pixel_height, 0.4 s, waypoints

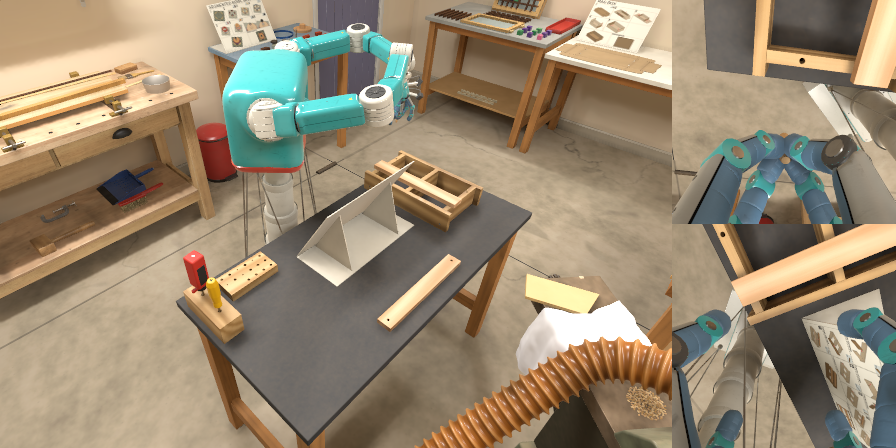R 213 685 1406, -1 100 1, -36 0 -93, 92, tips 0 -53 123, 53 0 123, 0 53 123, -53 0 123. L 253 775 1585, 0 100 1, 14 1 -99, 2, tips 0 8 123, 7 0 123, 0 -7 124, -9 0 123. Base. Camera 1033, 0 65 76, 100 -1 0

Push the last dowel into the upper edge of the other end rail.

R394114347500499500499t500500500i500500500m500500500r500500500 L396130200500507500498t499486491i483501489m497520488r521501486 B502499498
